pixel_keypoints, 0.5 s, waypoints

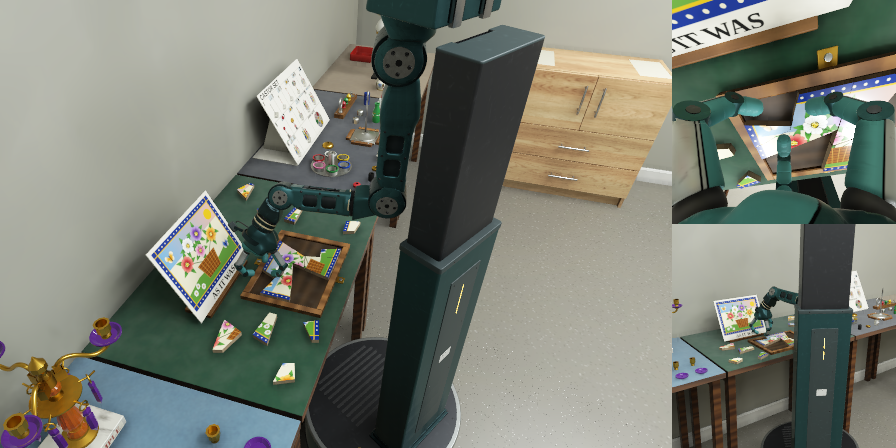R -201 128 1305, -2 77 64, 86 -31 41, 53, tips 0 -35 139, 30 17 140, -30 17 140. Base. Camera 952, 2 -79 -62

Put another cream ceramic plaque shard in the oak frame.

R408550442405616431419584457t500500500i500500500m500500500 B500500500
